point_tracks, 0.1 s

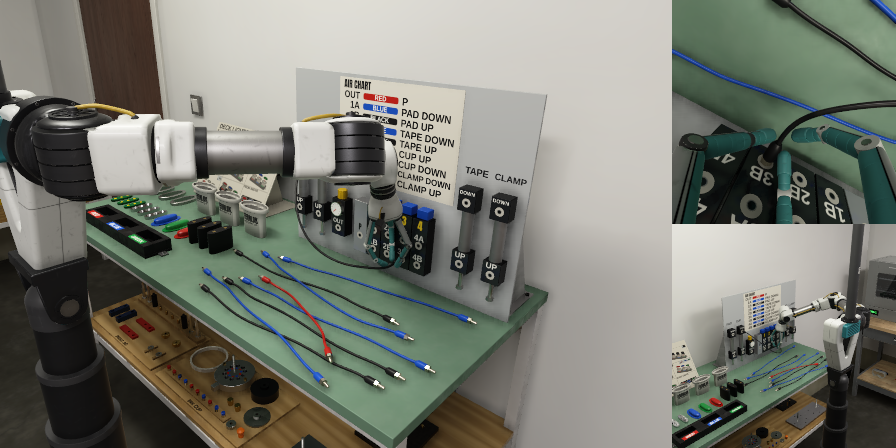R 142 97 1284, 15 83 54, -74 -27 62, 19, tips 0 -17 199, 14 8 199, -14 8 199. Base. Camera 668, 1 -92 -38
0: (385.8, 221.9, 1.220)
1: (396.6, 263.1, 1.272)
2: (384.2, 258.3, 1.296)
3: (0.000, -0.017, 0.199)
4: (0.014, 0.008, 0.199)
5: (-0.014, 0.008, 0.199)
base: (0.000, 0.000, 0.000)

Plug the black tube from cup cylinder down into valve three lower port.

0: (386.2, 222.2, 1.220)
1: (397.7, 263.8, 1.270)
2: (383.7, 258.3, 1.298)
3: (0.000, -0.016, 0.200)
4: (0.015, 0.008, 0.199)
5: (-0.019, 0.009, 0.200)
